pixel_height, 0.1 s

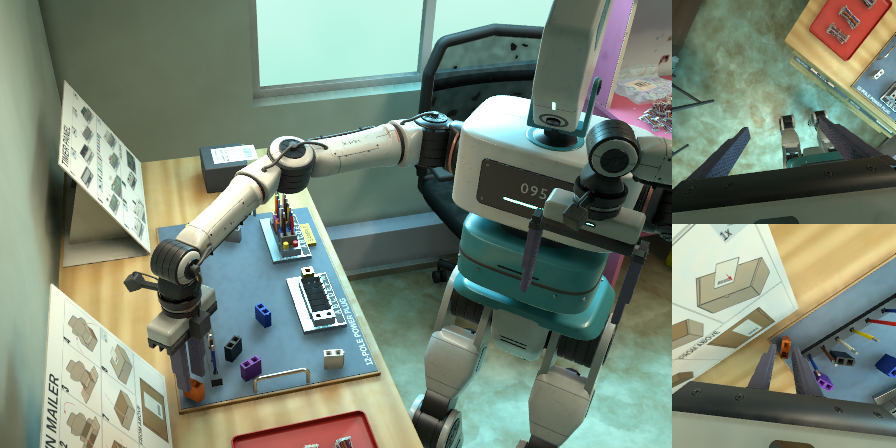R -238 969 887, 0 100 0, 45 0 89, 29. L 371 721 830, 0 100 0, -86 0 51, 128. Base. Camera 1035, 1 58 81, 100 -2 0

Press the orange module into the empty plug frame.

R190375066 L570296314 B500500500
